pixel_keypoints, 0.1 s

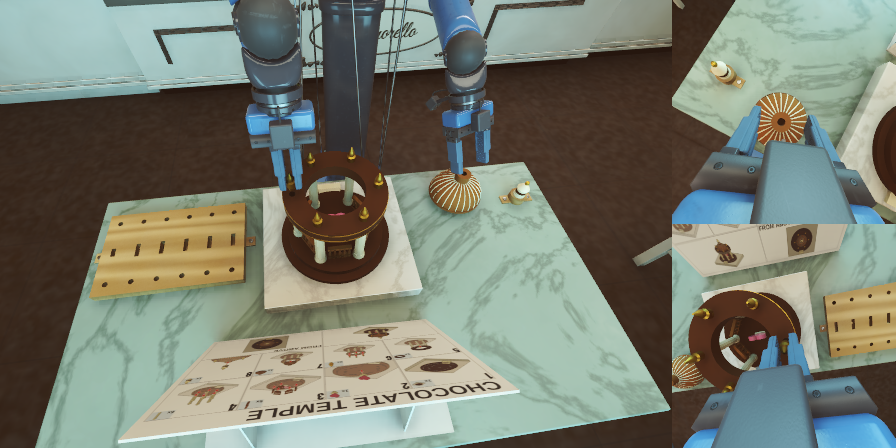R -77 -74 538, 3 77 64, -99 11 -8, 15. L 300 -138 719, 24 85 47, -89 39 -25, 63. Base. Camera 635, 1 -53 -85

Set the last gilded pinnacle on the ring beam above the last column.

R443329505463433503445436504 L629325500 B500500500
